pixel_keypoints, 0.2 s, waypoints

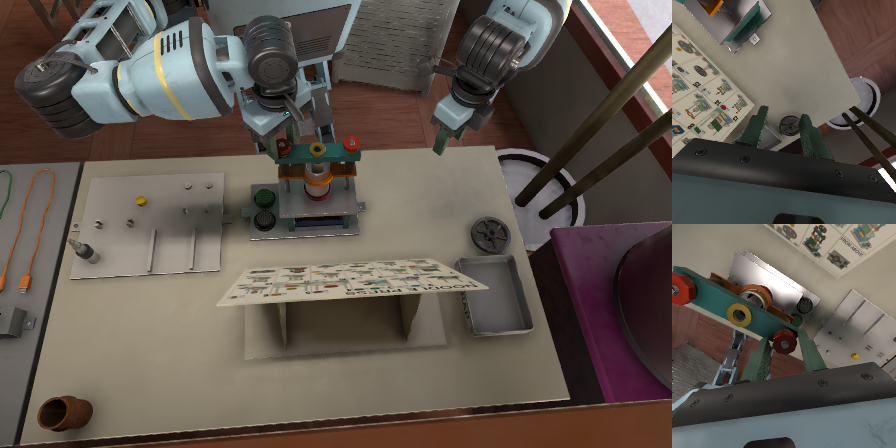R -99 -146 754, -4 44 90, -68 64 -35, 39. L 212 -158 771, -4 44 90, 73 -60 32, 44. Base. Camera 866, 4 -44 -90

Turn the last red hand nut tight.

R441312501452364504439399498 L632305499 B500500500
